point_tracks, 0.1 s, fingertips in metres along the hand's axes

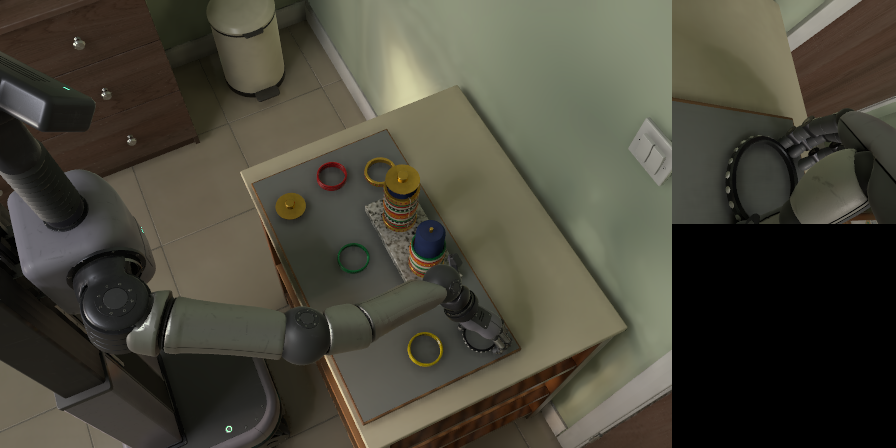R 291 220 1336, 4 51 86, 91 33 -24, 68, tips 12 -2 104, 17 77 105, 4 80 105, -10 75 102. Base. Camera 2117, -5 -47 -88
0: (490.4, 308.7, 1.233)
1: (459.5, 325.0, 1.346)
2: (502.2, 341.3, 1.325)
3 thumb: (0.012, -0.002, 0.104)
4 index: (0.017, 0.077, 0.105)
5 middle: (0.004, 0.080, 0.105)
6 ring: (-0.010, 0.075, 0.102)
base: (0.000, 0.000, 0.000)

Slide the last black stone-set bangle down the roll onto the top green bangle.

0: (491.3, 307.9, 1.228)
1: (464.5, 326.0, 1.339)
2: (498.8, 339.1, 1.322)
3 thumb: (0.012, 0.007, 0.105)
4 index: (0.017, 0.074, 0.106)
5 middle: (0.004, 0.078, 0.105)
6 ring: (-0.010, 0.074, 0.102)
